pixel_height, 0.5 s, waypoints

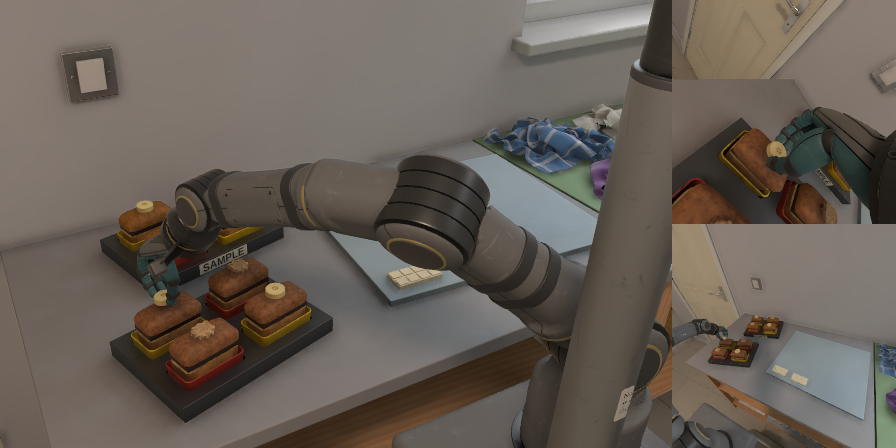R -238 592 807, -1 100 2, -74 -2 67, 20, tips 13 24 104, 18 57 105, 3 56 105. Base. Camera 693, 0 51 86, 100 -1 0

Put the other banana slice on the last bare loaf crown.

R164296096509498503498m500500499 B500500500
